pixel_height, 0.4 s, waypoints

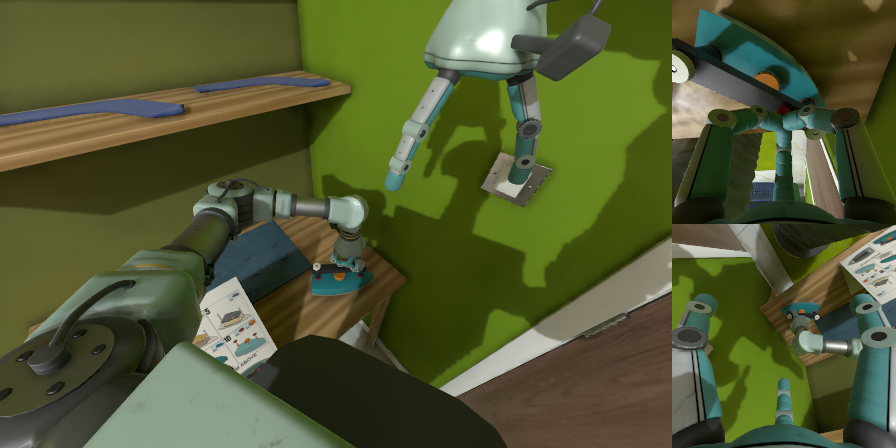R 130 133 254, 0 100 0, -91 0 42, 142, tips 0 -82 147, 71 41 147, -71 41 147. L 42 611 436, 1 100 1, 44 -1 90, 0, tips 0 6 131, 5 -5 131, -7 -4 132. Base. Camera 720, 0 70 72, 100 0 0

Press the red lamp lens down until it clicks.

R441156586500500500500 L347266100499500501500t500496499i495505498m507504497 B500500500
